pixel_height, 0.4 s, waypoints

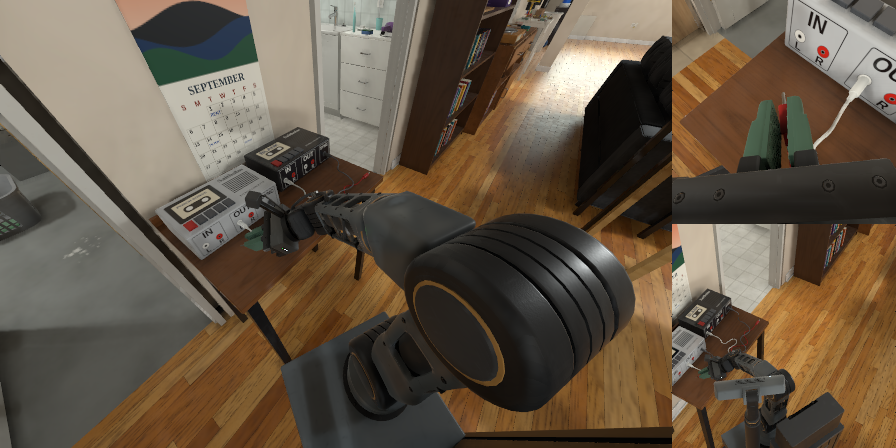R -187 412 328, -88 48 -1, -13 -22 97, 10. Base. Camera 488, 0 73 68, 100 0 0

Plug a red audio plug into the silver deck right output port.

R261226079493549506490 B500500500
